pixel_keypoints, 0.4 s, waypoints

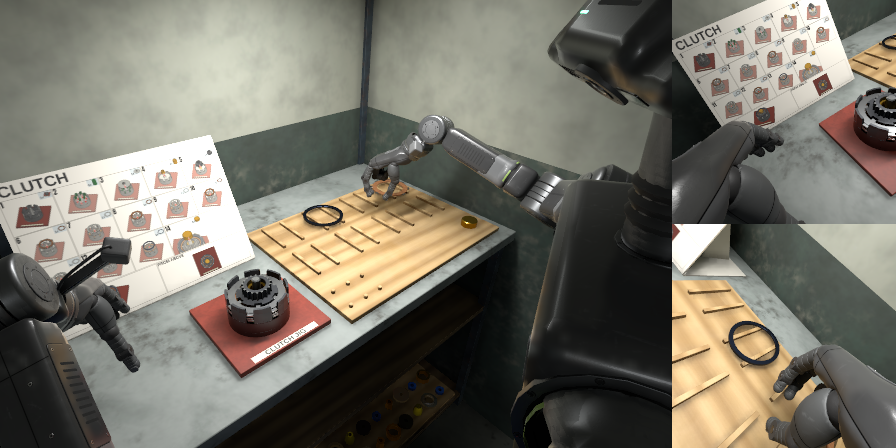R 111 -81 1110, -14 87 48, -90 -31 29, 27, tips 15 26 124, 24 67 126, 6 67 125, -10 40 66, -22 39 59. L -297 155 592, 28 72 64, 52 45 -73, 96, tips 15 12 123, 21 -106 124, 4 -106 125, -13 -107 122, -28 -104 102. Base. Camera 1349, 2 -85 -52

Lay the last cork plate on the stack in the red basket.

R569378617571440606560432618t500501500i500500500m500500500r500500500l500500500 L231583500 B500500500
